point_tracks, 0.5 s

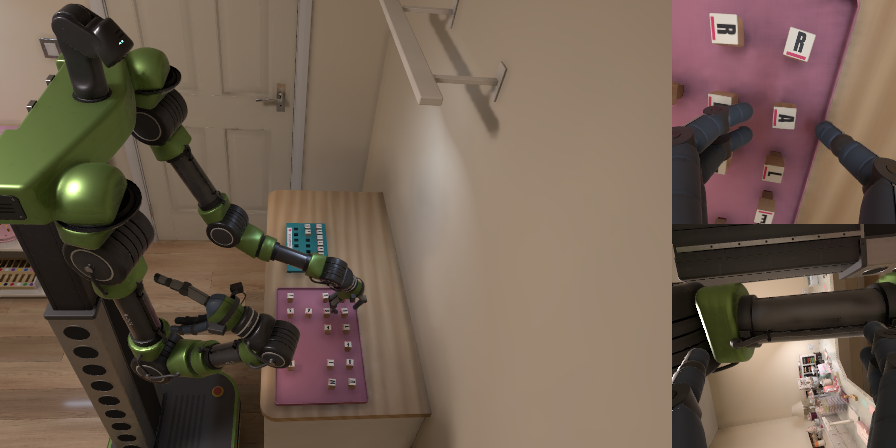R -335 162 988, -97 -14 17, 1 74 67, 126, tips 0 -75 146, 12 74 147, -12 74 147. L 33 284 1663, -13 63 77, 98 -4 20, 53, tips 0 35 145, 12 -34 146, -12 -34 147. Base. Camera 1410, 10 -72 -69
0: (225.3, 313.0, 0.967)
1: (161.0, 278.8, 0.939)
2: (178.1, 324.2, 1.037)
3: (0.000, -0.075, 0.146)
4: (0.012, 0.074, 0.147)
5: (-0.012, 0.074, 0.147)
10: (349.9, 287.5, 1.571)
11: (354.8, 305.3, 1.670)
12: (334.1, 306.8, 1.656)
13: (0.000, 0.035, 0.145)
14: (0.012, -0.034, 0.146)
15: (-0.012, -0.034, 0.147)
base: (0.000, 0.000, 0.000)

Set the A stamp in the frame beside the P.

0: (225.3, 313.0, 0.968)
1: (161.0, 278.7, 0.939)
2: (178.0, 324.2, 1.037)
10: (349.2, 290.4, 1.585)
11: (350.8, 308.1, 1.682)
12: (337.0, 309.2, 1.672)
13: (0.000, 0.023, 0.145)
14: (0.012, -0.022, 0.146)
15: (-0.012, -0.022, 0.147)
